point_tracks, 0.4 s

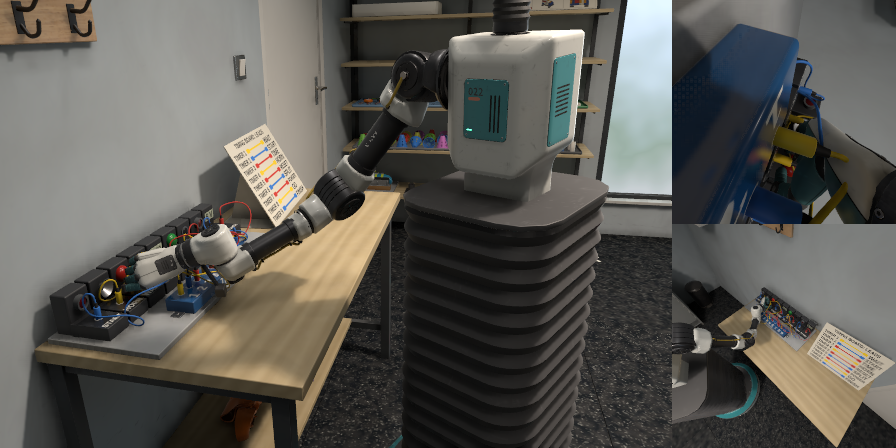R -459 134 1229, -73 24 64, -58 28 -76, 12, tips 18 28 106, 17 66 108, 6 43 74, -10 40 66, -21 39 59. Base. Camera 1307, -3 -94 -34
0: (162.3, 271.6, 1.152)
1: (141.2, 278.8, 1.242)
2: (129.0, 283.8, 1.217)
3: (0.018, 0.028, 0.106)
4: (0.017, 0.066, 0.108)
5: (0.006, 0.043, 0.074)
6: (-0.010, 0.040, 0.066)
7: (-0.021, 0.039, 0.059)
base: (0.000, 0.000, 0.000)

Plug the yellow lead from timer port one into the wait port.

0: (165.8, 259.7, 1.131)
1: (143.9, 267.5, 1.221)
2: (131.7, 272.4, 1.196)
3: (0.017, 0.027, 0.107)
5: (0.006, 0.043, 0.075)
